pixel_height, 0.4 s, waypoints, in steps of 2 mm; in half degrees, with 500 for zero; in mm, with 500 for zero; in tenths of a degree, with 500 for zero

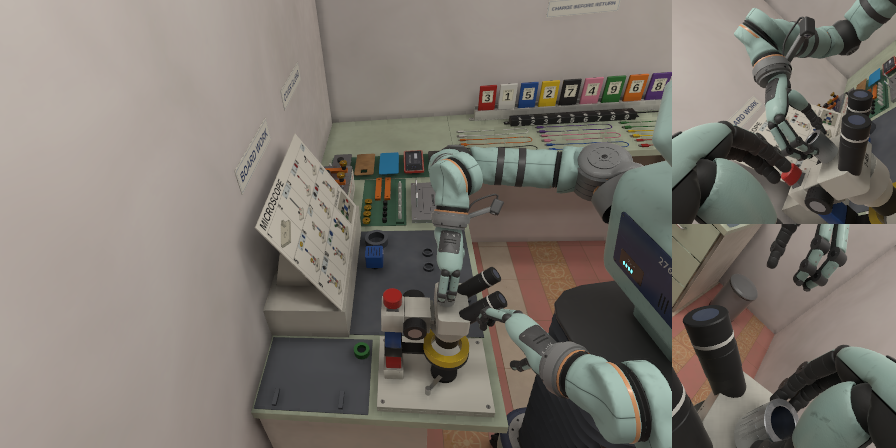R 136 589 529, -4 100 1, -29 0 -96, 29, tips 12 19 104, 18 59 105, 3 61 105. L 183 556 381, -22 88 42, 40 47 -79, 54, tips 12 -6 105, 17 -73 105, 3 -73 105. Base. Camera 1681, -8 62 78, 99 12 0

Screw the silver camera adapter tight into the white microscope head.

R447287546497597501485t501504499i500497499m500499500 L501342562500500500501t500500500i500500500m500500500 B500500500
